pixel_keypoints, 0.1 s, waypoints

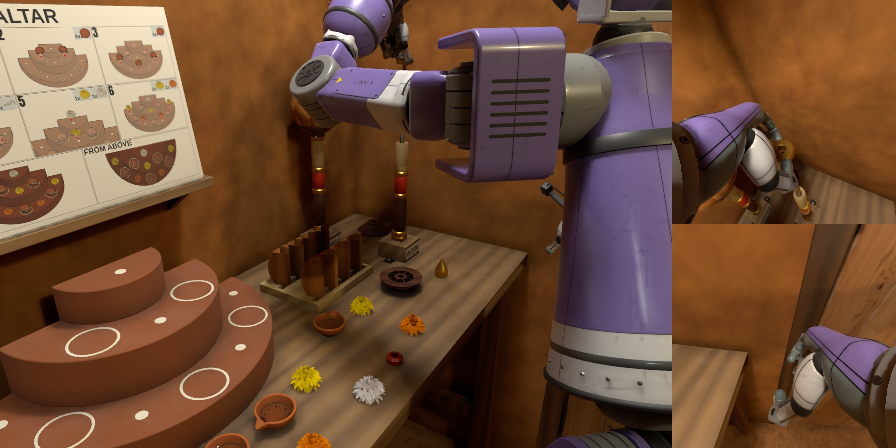R 518 59 1158, -25 74 63, 77 -25 59, 30, tips 16 16 107, 16 78 108, 6 43 74, -10 40 66. L 159 -364 1133, 36 82 45, 16 42 -89, 18, tips 17 -24 107, 17 -70 108, 6 -45 63, -10 -43 56. Base. Camera 562, -2 -93 -37

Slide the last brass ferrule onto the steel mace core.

R747479500712541498725531502t499501500i500500500m500500500r500500500 L552190503569270509566268497t501492498i501507497m500500501r500500500 B500501500
